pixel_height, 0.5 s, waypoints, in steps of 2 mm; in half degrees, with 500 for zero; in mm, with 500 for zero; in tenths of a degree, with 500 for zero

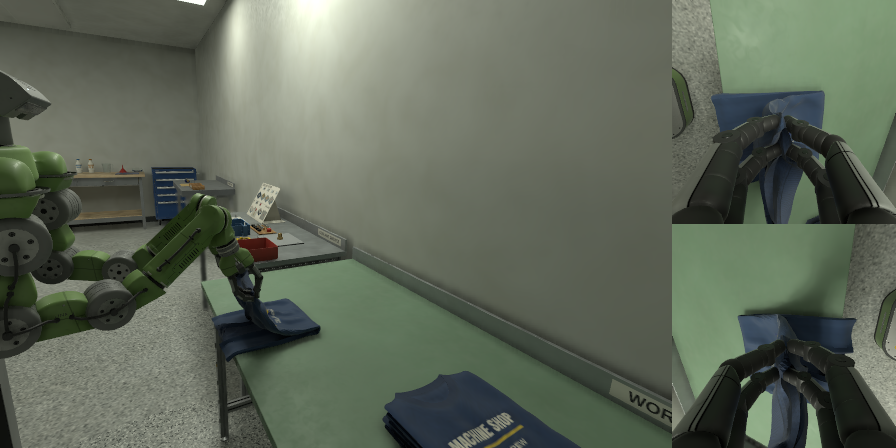R -237 436 978, 35 91 20, -80 40 -44, 0, tips 18 -5 147, 18 11 147, -18 4 146, -18 -12 147. L -336 437 1168, 35 92 19, 80 -40 45, 0, tips 18 4 148, 18 -12 147, -18 -9 147, -18 7 148. Base. Camera 1435, 1 22 98, 100 -3 0

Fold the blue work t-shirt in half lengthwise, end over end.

R252292499t501535474i500452462m500455461r500549461 L236269499500500500500t500463471i500550460m500546461r500451457 B500500500
